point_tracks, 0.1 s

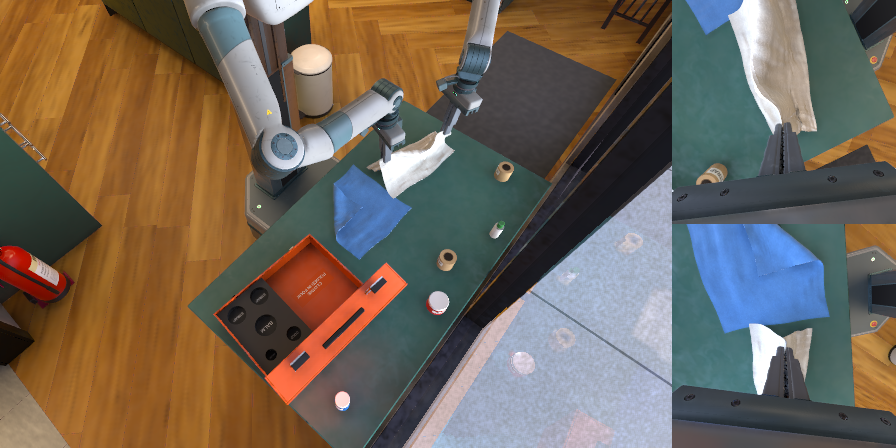R 155 -208 1260, 11 45 88, -47 -76 45, 2. L 358 -307 1319, -8 54 84, -49 -75 44, 2. Base. Camera 1103, -1 -49 -87
0: (384.9, 130.9, 1.154)
1: (386.7, 158.7, 1.255)
2: (382.9, 153.7, 1.265)
10: (457.1, 99.1, 1.219)
11: (442.8, 126.3, 1.324)
12: (447.0, 130.7, 1.314)
base: (0.000, 0.000, 0.000)

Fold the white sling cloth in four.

0: (383.5, 125.1, 1.137)
1: (385.1, 155.3, 1.235)
2: (382.4, 149.1, 1.248)
10: (462.9, 106.3, 1.173)
11: (447.7, 133.1, 1.280)
12: (451.2, 139.0, 1.268)
